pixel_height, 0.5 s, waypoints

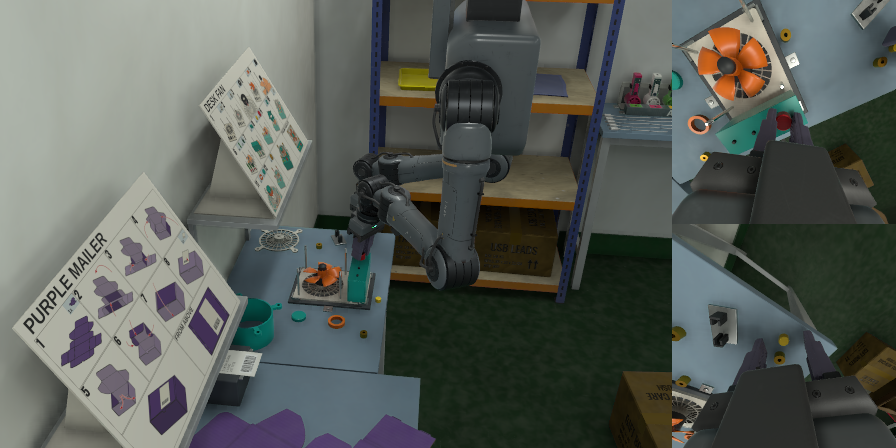R 89 1105 1830, 0 100 0, 80 0 60, 54. L 63 1030 1586, -15 98 15, 70 0 72, 22. Base. Camera 1134, 0 51 86, 100 0 0

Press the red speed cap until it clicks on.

R366228029 L360247116499500499515 B500500500
